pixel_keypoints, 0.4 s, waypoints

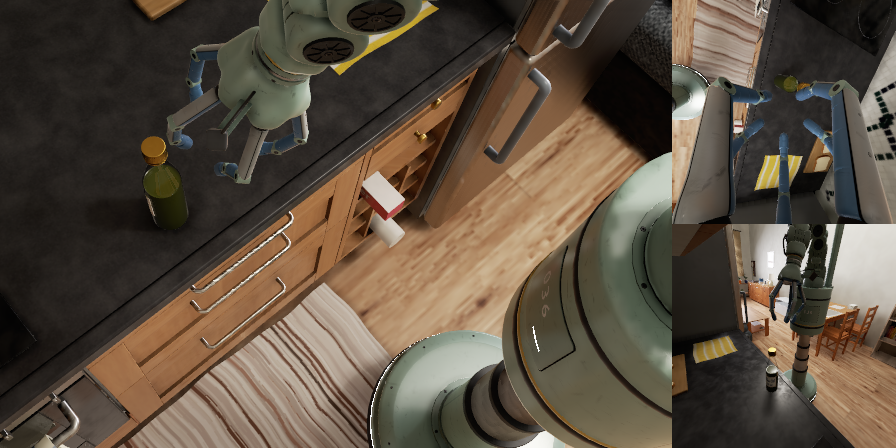R -129 -100 840, -42 25 87, -6 -97 25, 64, tips 0 -38 191, 37 -12 192, 23 31 191, -23 31 192, -37 -12 192. Camera 1045, 10 -39 -92

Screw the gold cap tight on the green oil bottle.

done
